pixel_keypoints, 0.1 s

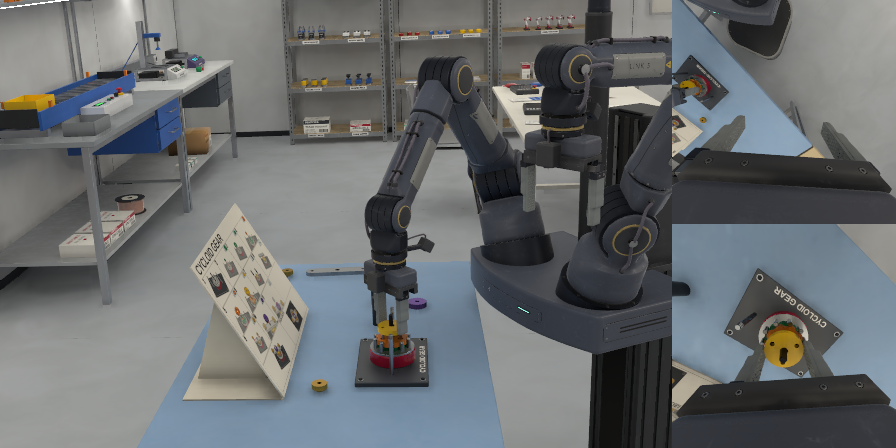R 109 194 1690, 5 95 29, 57 21 -79, 54. L 352 -22 1352, 5 96 29, 65 19 -74, 110. Base. Camera 775, -5 -95 -29

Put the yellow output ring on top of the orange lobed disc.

R552566502544643501565659503 L724366500
